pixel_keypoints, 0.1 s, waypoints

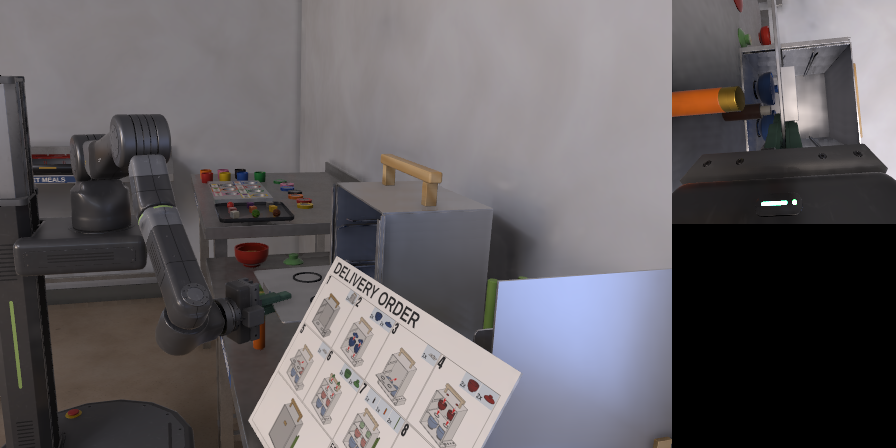R -103 149 1179, 75 -14 65, 3 -97 -24, 4. Base. Camera 1306, 3 -97 -24

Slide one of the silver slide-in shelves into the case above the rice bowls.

R399629509450616505450603507 B501500500
